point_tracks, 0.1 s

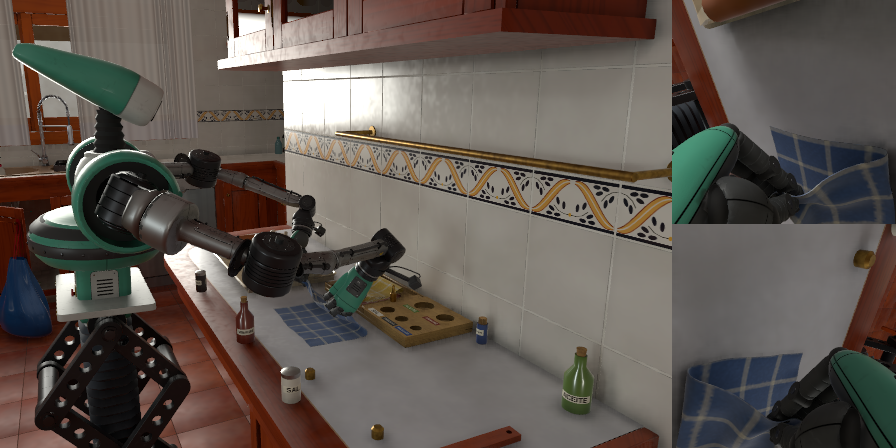R 11 207 1363, -33 39 86, -50 70 -51, 0, tips 13 44 123, 21 50 125, 4 48 126, -13 47 122, -28 49 109. L -87 154 1553, 39 72 -58, 82 -55 -13, 0, tips 16 -47 123, 23 -54 127, 5 -45 124, -13 -47 122, -27 -49 109. Base. Camera 591, -1 -97 -23
0: (357.5, 294.0, 1.260)
1: (341.4, 304.8, 1.368)
2: (337.3, 311.1, 1.357)
3: (0.013, 0.044, 0.123)
4: (0.021, 0.050, 0.125)
5: (0.004, 0.048, 0.126)
6: (-0.013, 0.047, 0.122)
7: (-0.028, 0.049, 0.109)
10: (288.6, 246.5, 1.622)
11: (306.5, 276.6, 1.552)
12: (300.6, 280.5, 1.554)
13: (0.016, -0.047, 0.123)
14: (0.023, -0.054, 0.127)
15: (0.005, -0.045, 0.124)
16: (-0.013, -0.047, 0.122)
17: (-0.027, -0.049, 0.109)
base: (0.000, 0.000, 0.000)

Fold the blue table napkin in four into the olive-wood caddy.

0: (352.5, 297.4, 1.257)
1: (336.2, 308.7, 1.364)
2: (332.0, 315.0, 1.353)
3: (0.020, 0.079, 0.103)
4: (0.019, 0.028, 0.114)
5: (0.005, 0.035, 0.119)
7: (-0.028, 0.050, 0.109)
10: (285.2, 249.0, 1.618)
11: (302.1, 280.1, 1.548)
12: (296.1, 283.8, 1.550)
13: (0.021, -0.080, 0.103)
14: (0.018, -0.028, 0.114)
15: (0.005, -0.037, 0.119)
17: (-0.027, -0.050, 0.109)
